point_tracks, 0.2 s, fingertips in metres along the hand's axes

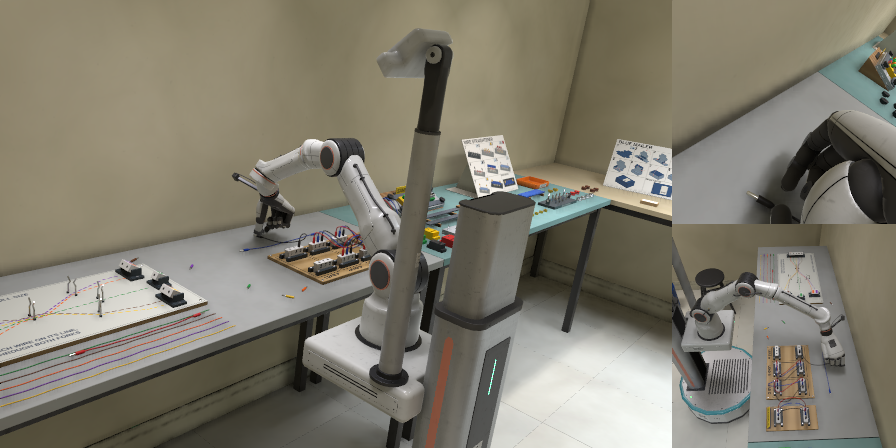R -253 35 2301, -27 89 36, 44 -22 87, 6, tips 24 47 155, 25 87 157, 9 61 105, -14 57 94, -30 55 85. Base. Camera 785, 12 -94 -31
0: (270.9, 202.1, 2.258)
1: (261.0, 233.8, 2.290)
2: (264.9, 232.1, 2.313)
3 thumb: (0.024, 0.047, 0.155)
4 index: (0.025, 0.087, 0.157)
5 middle: (0.009, 0.061, 0.105)
6 ring: (-0.014, 0.057, 0.094)
7 little: (-0.030, 0.055, 0.085)
base: (0.000, 0.000, 0.000)

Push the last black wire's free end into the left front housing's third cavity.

0: (268.9, 206.4, 2.267)
1: (258.9, 237.9, 2.300)
2: (262.8, 236.1, 2.322)
4 index: (0.025, 0.088, 0.157)
5 middle: (0.009, 0.061, 0.104)
